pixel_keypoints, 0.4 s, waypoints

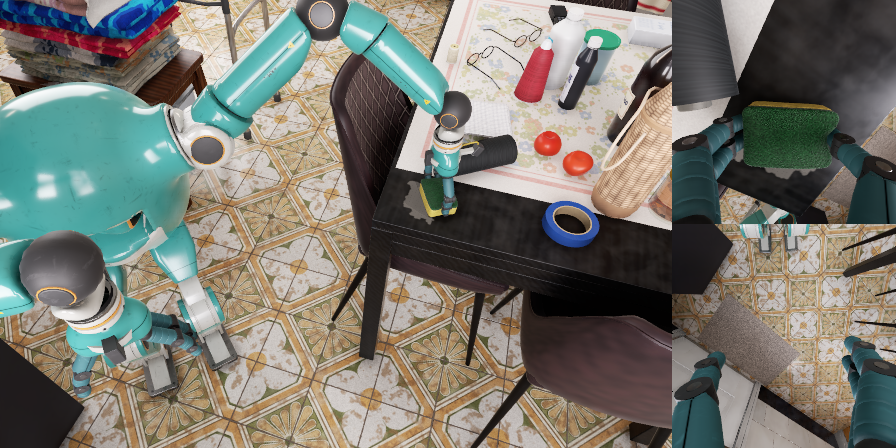R -265 189 650, 0 63 78, 89 -35 29, 126, tips 0 -75 146, 12 74 147, -12 74 147. L 235 -72 1102, 6 62 78, 15 77 -62, 79, tips 0 52 145, 12 -44 147, -12 -44 147. Camera 1587, 0 -63 -78

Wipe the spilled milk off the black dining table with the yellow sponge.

R272645500 L633412479628491484623450477t500496500i500503500m500503500
